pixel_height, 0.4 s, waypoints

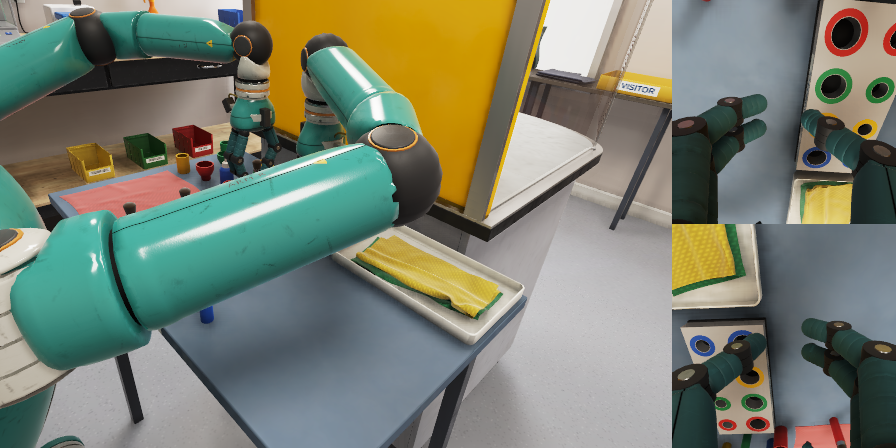R -6 341 653, 0 100 -1, -69 0 -72, 28, tips 0 -23 146, 12 22 146, -12 22 147. L -136 345 778, 0 100 -1, 69 1 73, 28, tips 0 23 145, 12 -22 146, -12 -22 147. Base. Camera 470, 3 50 86, 100 -7 0

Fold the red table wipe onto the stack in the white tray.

R318203128501500500501t500501500i500499500m500499500 L254171125500500499499t500500500i500500500m500501500 B500570500
